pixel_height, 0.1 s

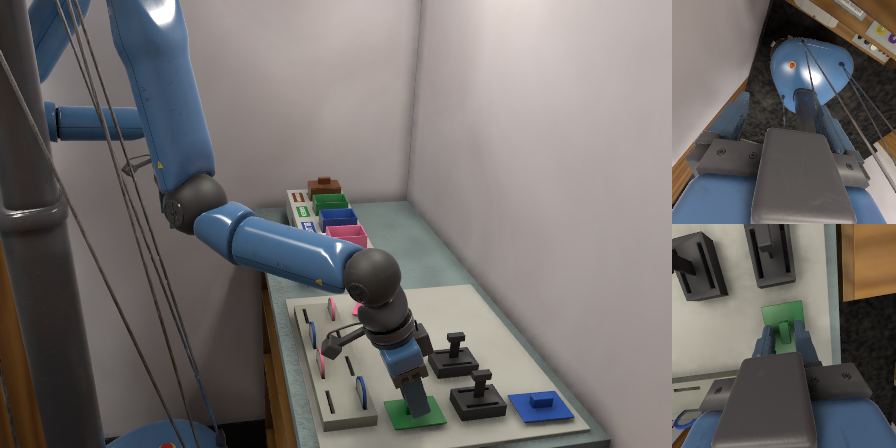R 130 576 693, 33 94 7, 20 0 -98, 30. L -387 552 1315, 0 100 0, 44 0 -90, 94. Base. Camera 617, 1 40 92, 100 -2 0

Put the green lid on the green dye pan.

R414401035500500500470 L170214064 B500500500
